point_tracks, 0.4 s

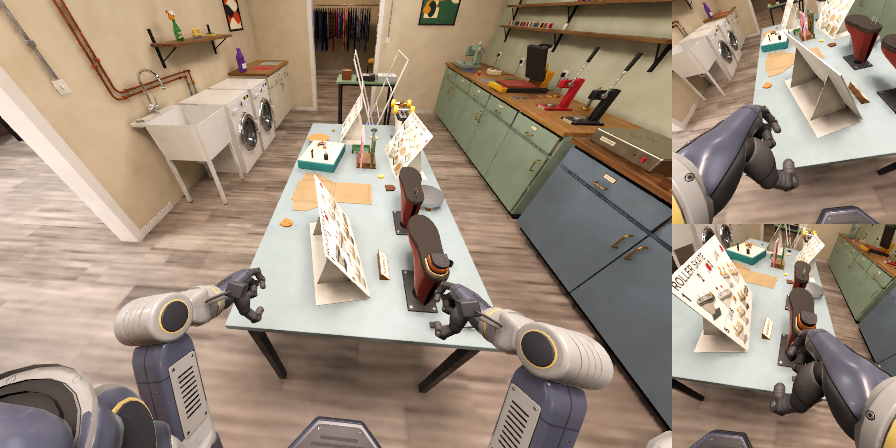R 222 203 509, -39 58 72, 29 -66 69, 29, tips 16 17 107, 16 77 107, 6 43 74, -10 40 66, -21 39 59. L -171 180 533, 41 62 67, 13 68 -72, 29, tips 16 -17 107, 16 -78 108, 7 -44 75, -10 -41 66, -21 -39 59. Base. Camera 737, 0 -73 -69
0: (477.7, 293.6, 0.423)
1: (433.1, 322.6, 0.492)
2: (432.8, 302.5, 0.526)
3: (0.016, 0.017, 0.107)
4: (0.016, 0.077, 0.107)
5: (0.006, 0.043, 0.074)
6: (-0.010, 0.040, 0.066)
7: (-0.021, 0.039, 0.059)
10: (226.2, 274.9, 0.453)
11: (262.0, 308.4, 0.516)
12: (264.0, 289.4, 0.551)
13: (0.016, -0.017, 0.107)
14: (0.016, -0.078, 0.108)
15: (0.007, -0.044, 0.075)
16: (-0.010, -0.041, 0.066)
17: (-0.021, -0.039, 0.059)
base: (0.000, 0.000, 0.000)

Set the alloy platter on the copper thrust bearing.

0: (477.7, 293.5, 0.423)
1: (433.2, 322.7, 0.492)
2: (432.9, 302.5, 0.526)
10: (226.3, 274.9, 0.453)
11: (262.1, 308.4, 0.516)
12: (264.1, 289.4, 0.551)
13: (0.015, -0.017, 0.107)
16: (-0.010, -0.041, 0.065)
17: (-0.022, -0.039, 0.059)
base: (0.000, -0.127, 0.000)
